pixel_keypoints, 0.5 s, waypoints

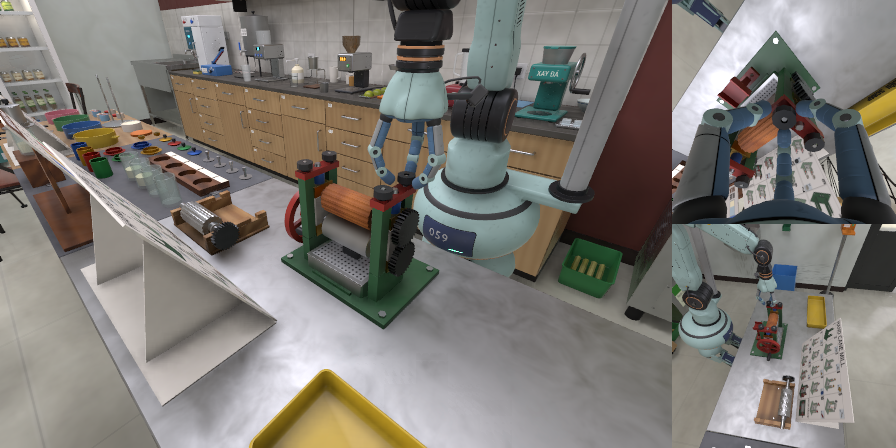R 111 -78 498, 1 85 53, -43 48 -76, 34, tips 0 -25 146, 21 12 146, -21 13 147. Base. Camera 424, -1 -85 -52

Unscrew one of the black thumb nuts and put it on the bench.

R578304500588425455550425546t500501500i501500500m500500500 B500500500
